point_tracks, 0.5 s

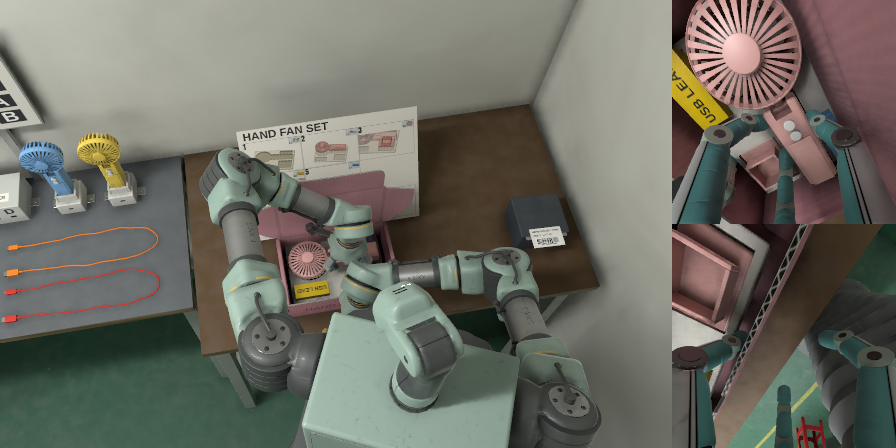R 49 219 1540, -3 44 90, 16 89 -43, 87, tips 0 -51 146, 44 26 146, -45 26 146. L 21 84 1582, -6 37 93, -17 -92 36, 46, tips 0 37 154, 25 -12 147, -26 -12 147. Base. Camera 2299, 0 -46 -89
0: (359.2, 299.7, 1.433)
1: (352.3, 295.5, 1.563)
2: (360.2, 339.1, 1.517)
3: (0.000, -0.051, 0.146)
4: (0.044, 0.026, 0.146)
5: (-0.045, 0.026, 0.146)
10: (347.6, 240.5, 1.471)
11: (341.3, 245.1, 1.594)
12: (346.0, 271.1, 1.570)
13: (0.000, 0.037, 0.154)
14: (0.025, -0.012, 0.147)
15: (-0.026, -0.012, 0.147)
base: (0.000, 0.000, 0.000)

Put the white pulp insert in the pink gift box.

0: (358.7, 300.8, 1.447)
1: (351.4, 294.6, 1.579)
2: (359.8, 340.9, 1.531)
3: (0.000, -0.061, 0.146)
4: (0.045, 0.026, 0.146)
10: (347.8, 244.6, 1.481)
11: (342.1, 252.2, 1.601)
12: (345.8, 272.3, 1.582)
13: (0.000, 0.008, 0.147)
14: (0.016, 0.003, 0.141)
15: (-0.022, -0.001, 0.143)
